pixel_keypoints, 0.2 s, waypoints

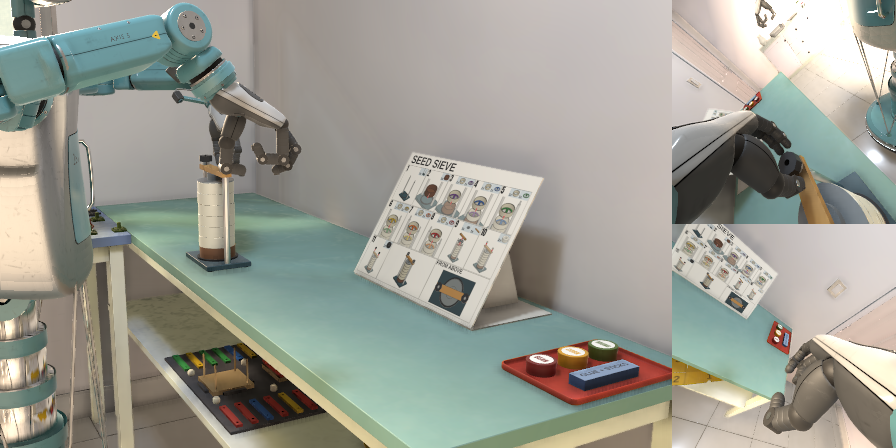R -108 -64 1110, 0 98 22, 97 -5 24, 21, tips 16 21 106, 17 72 107, 6 44 74. L -262 -148 1854, -1 97 22, -55 -19 82, 44, tips 15 -17 125, 23 -76 125, 6 -76 125. Base. Camera 1273, 0 -98 -21

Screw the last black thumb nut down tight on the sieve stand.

R421302500406432499439430500t500499501i499500500m500500500 L388327500379403493399405506t500500500i500500501m500500500 B500500500
